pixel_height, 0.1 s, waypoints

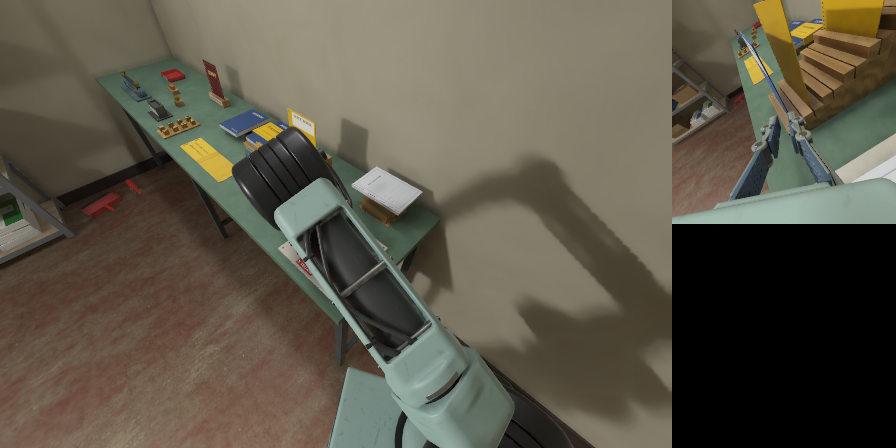R -191 637 619, -50 49 72, 86 17 48, 16. Base. Head 16 50. Camera 759, 0 77 64, 100 0 0

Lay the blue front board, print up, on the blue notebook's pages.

R278200121493475477500 B500500500 E496500
